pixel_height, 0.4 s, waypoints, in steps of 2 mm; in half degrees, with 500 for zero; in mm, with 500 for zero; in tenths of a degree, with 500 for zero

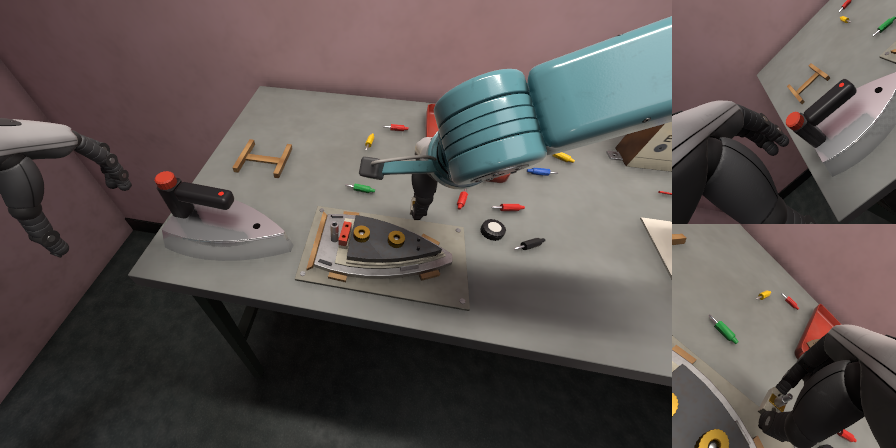R 120 338 317, -1 100 1, 19 -1 98, 10, tips 15 30 124, 15 65 125, 7 44 65. L -279 266 239, 0 100 0, -19 0 -98, 84, tips 15 3 124, 24 -96 125, 7 -97 125. Base. Camera 1204, 0 77 63, 100 0 0

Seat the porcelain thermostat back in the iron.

R421233430499500499490t501515495i502485495m500501497 L087209469500500500501t500501500i500500500m500500500 B500500500
